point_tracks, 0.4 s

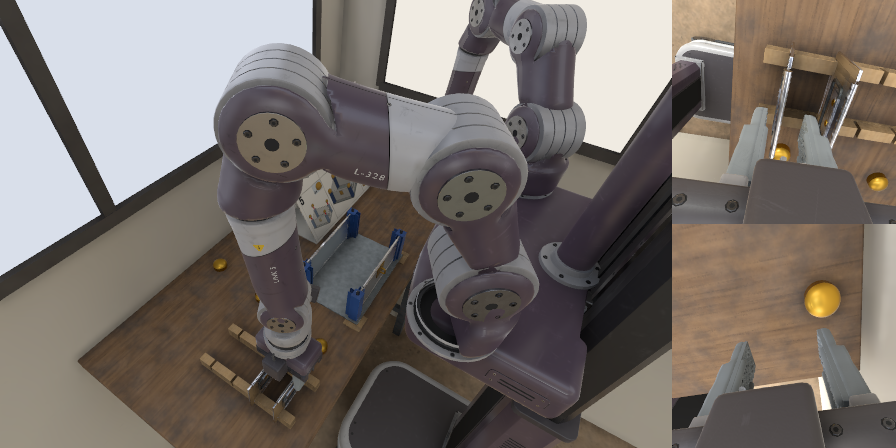R 290 -117 1142, -5 71 70, 53 -57 62, 58. L -78 262 656, -5 71 70, -85 -40 35, 30. Base. Camera 756, 5 -71 -70
0: (440.1, 150.9, 1.058)
1: (425.6, 191.1, 1.117)
2: (435.1, 178.0, 1.166)
10: (287.4, 339.4, 0.572)
11: (278.9, 365.5, 0.665)
12: (302.1, 381.1, 0.647)
base: (0.000, 0.000, 0.000)

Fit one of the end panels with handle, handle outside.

0: (440.1, 151.0, 1.058)
1: (425.6, 191.1, 1.117)
2: (435.1, 178.0, 1.166)
10: (287.4, 344.5, 0.583)
11: (278.8, 369.6, 0.676)
12: (301.7, 385.1, 0.658)
